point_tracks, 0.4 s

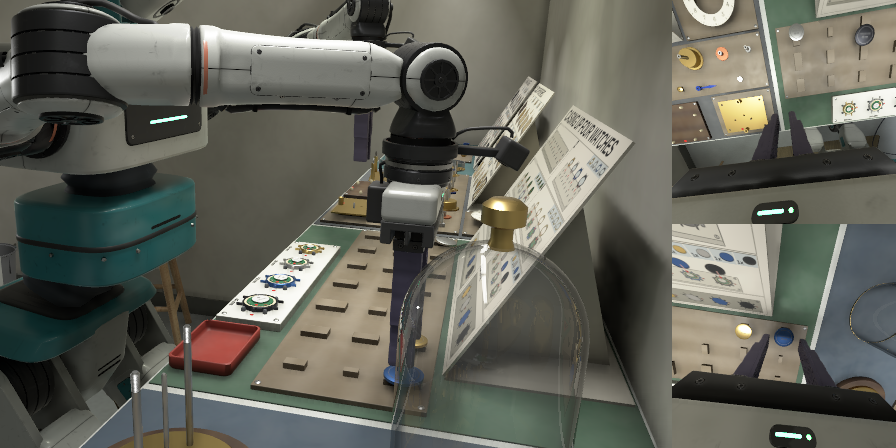R 71 117 644, -4 96 27, -23 25 -94, 54. L 48 -130 1176, -3 96 27, -23 25 -94, 19. Base. Camera 332, 4 -96 -27
0: (413.2, 224.2, 0.612)
1: (409.2, 323.7, 0.679)
2: (400.1, 354.9, 0.609)
10: (364.2, 86.5, 1.144)
11: (359.1, 154.4, 1.158)
12: (363.1, 151.3, 1.195)
base: (0.000, 0.000, 0.000)

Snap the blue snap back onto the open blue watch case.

0: (412.0, 242.3, 0.617)
1: (408.1, 339.4, 0.684)
2: (399.0, 372.1, 0.614)
10: (364.1, 86.5, 1.144)
11: (359.1, 154.4, 1.158)
12: (363.1, 151.2, 1.194)
